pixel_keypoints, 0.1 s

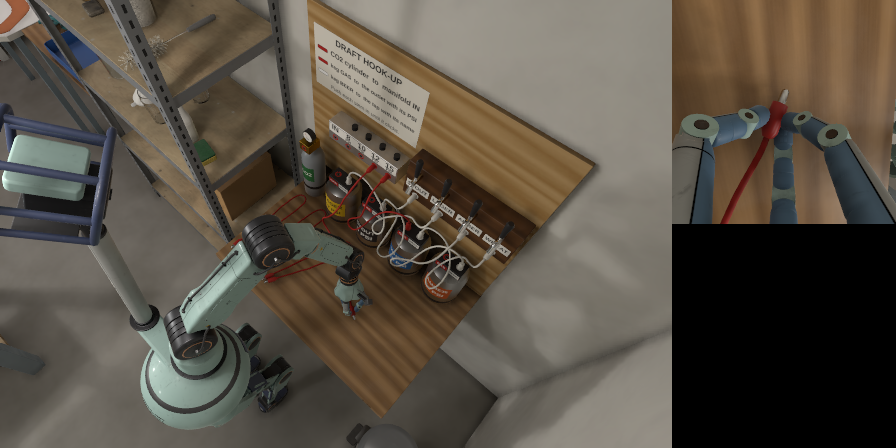R 46 294 1443, 3 78 63, -98 15 -14, 6, tips 0 -23 145, 5 1 147, -5 2 147. Base. Camera 1444, 0 -49 -87

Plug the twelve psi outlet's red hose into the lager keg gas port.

R507578489514613493498615491t500528483i463480461m537480462 B500500500
